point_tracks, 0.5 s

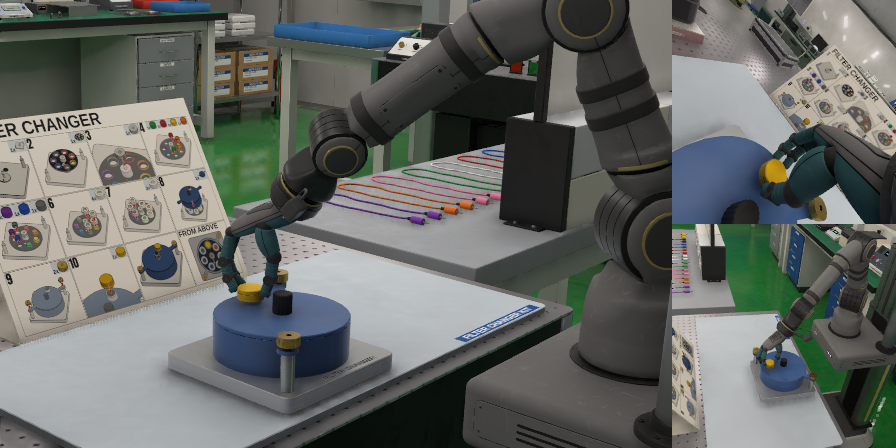R -105 74 1372, -4 97 25, -87 -16 46, 29, tips 14 17 105, 22 58 105, 5 58 105. Base. Camera 537, 4 -97 -26
0: (251.8, 188.1, 1.342)
1: (266.0, 287.0, 1.361)
2: (232.8, 279.6, 1.384)
3: (0.014, 0.017, 0.105)
4: (0.022, 0.058, 0.105)
5: (0.005, 0.058, 0.105)
base: (0.000, 0.000, 0.000)

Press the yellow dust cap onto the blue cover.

0: (252.0, 179.2, 1.339)
1: (271.4, 279.5, 1.355)
2: (228.0, 270.1, 1.384)
3: (0.013, 0.011, 0.104)
4: (0.021, 0.066, 0.105)
5: (0.005, 0.067, 0.105)
